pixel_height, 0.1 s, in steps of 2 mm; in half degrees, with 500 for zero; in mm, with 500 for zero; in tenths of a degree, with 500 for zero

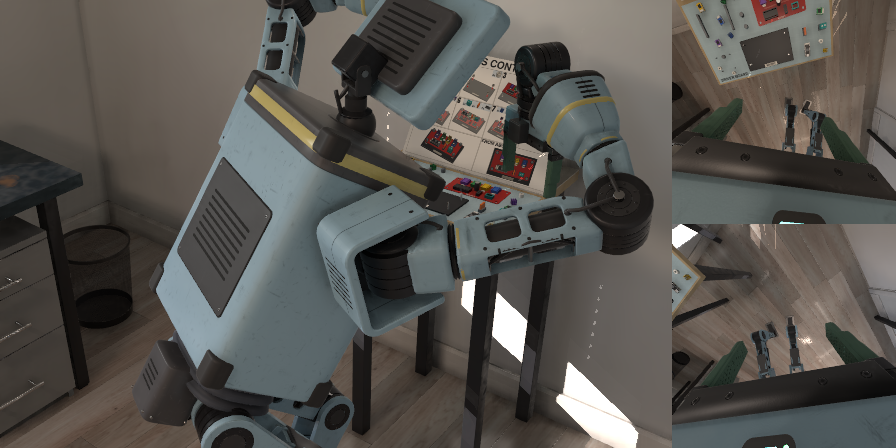R 342 655 1364, 0 100 0, 43 0 -90, 110. L 198 621 1733, 0 100 0, 43 0 -90, 110. Base. Camera 1757, 0 48 88, 100 0 0

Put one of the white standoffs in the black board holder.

R527176551 L428087568500500500500 B504496434
